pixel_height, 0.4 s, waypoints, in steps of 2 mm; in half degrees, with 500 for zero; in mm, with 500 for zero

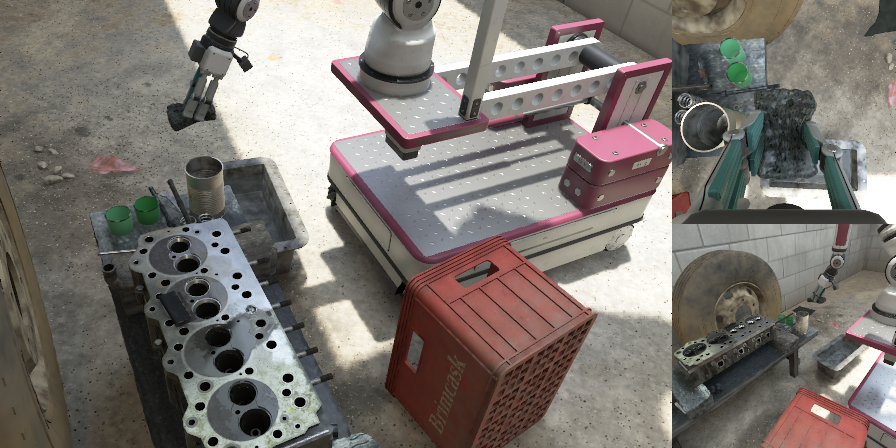R -259 733 1189, -40 90 -18, -36 3 93, 45. Camera 1263, 5 66 75, 100 -7 0

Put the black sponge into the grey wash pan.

R211117230501501499498
